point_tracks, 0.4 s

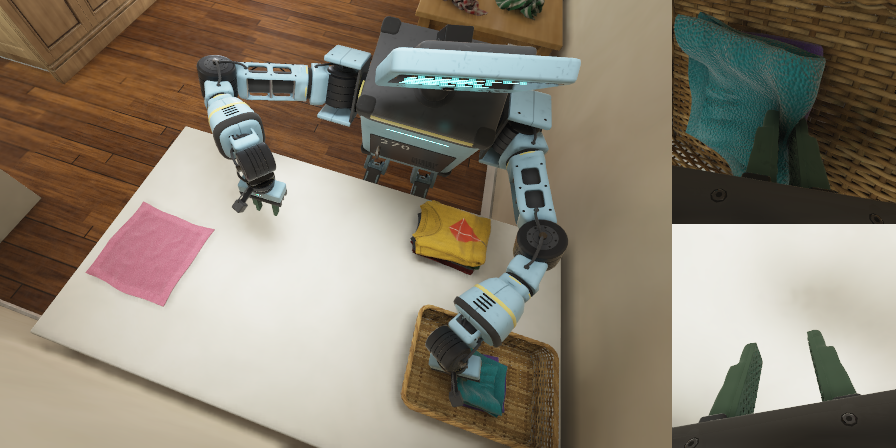R -191 -44 906, -6 46 89, -95 -29 8, 40. L 323 392 841, 40 60 69, -85 -3 52, 10. Base. Camera 969, 5 -46 -88
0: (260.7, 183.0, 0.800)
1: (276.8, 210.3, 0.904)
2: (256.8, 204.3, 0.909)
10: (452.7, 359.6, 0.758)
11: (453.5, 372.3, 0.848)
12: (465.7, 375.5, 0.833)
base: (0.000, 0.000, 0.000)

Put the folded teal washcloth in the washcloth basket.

10: (451.0, 358.7, 0.755)
11: (448.3, 370.6, 0.851)
12: (468.0, 375.7, 0.826)
